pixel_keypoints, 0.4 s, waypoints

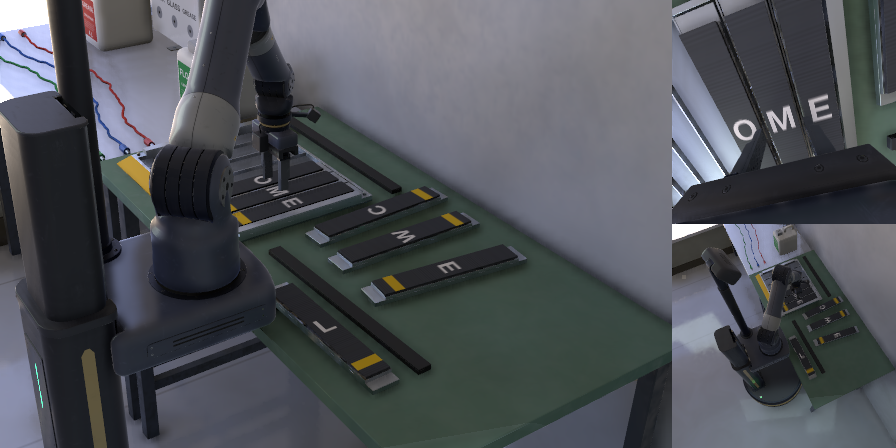R -128 -97 2093, -2 87 50, 56 42 -71, 54. Base. Camera 1026, 2 -86 -50

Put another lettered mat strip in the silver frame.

R466356466456425469477447466 B500500500
